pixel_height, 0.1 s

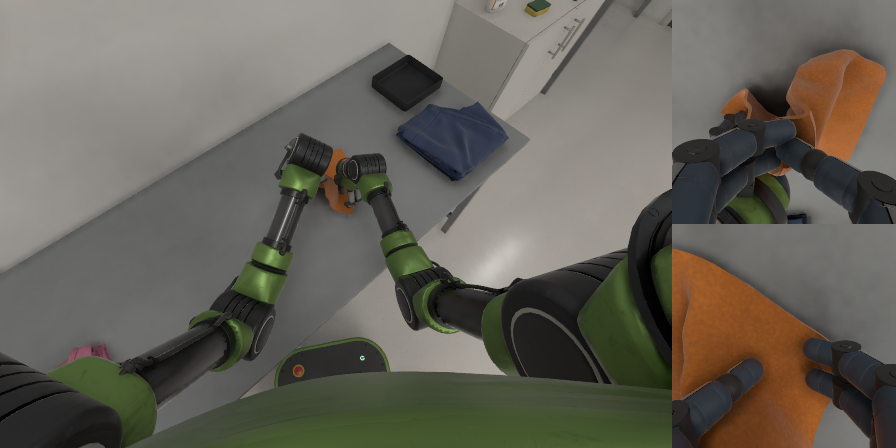R 32 861 523, -5 100 -2, 49 0 -87, 27, tips 0 -23 145, 12 21 147, -12 22 147. L -59 718 500, 14 97 18, -52 -8 85, 0, tips 0 4 140, 12 -1 142, -12 -8 145. Base. Camera 883, 0 90 44, 100 0 0

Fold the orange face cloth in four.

R345196018500500500501t500500500i500500500m500500500 Lt500484491i500510495m500518492 B500500500
